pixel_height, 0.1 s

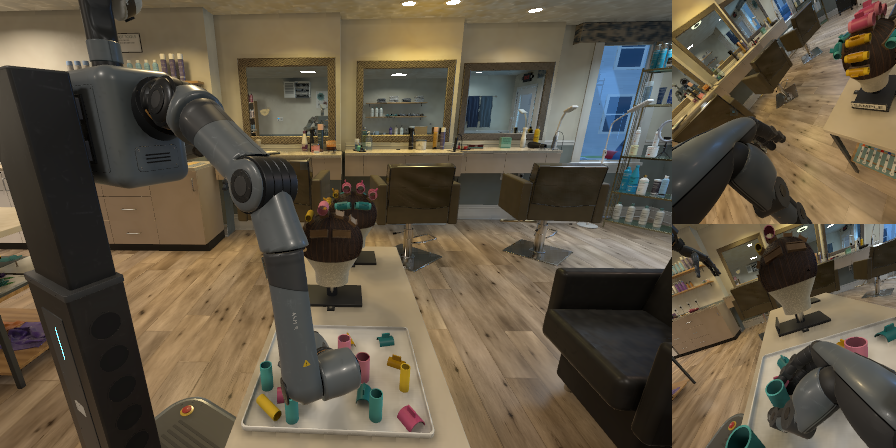R -112 521 625, -75 59 32, 40 0 92, 28, tips 17 23 123, 25 68 124, 6 66 125, -13 40 67. L -394 235 1266, 0 100 0, -51 0 -86, 96, tips 17 13 122, 29 -106 123, 6 -107 125, -18 -107 121. Base. Camera 568, 0 30 95, 100 1 0

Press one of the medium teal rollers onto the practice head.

R288355047500500500493t500504500i500496500m500495500r500500500 B500500500
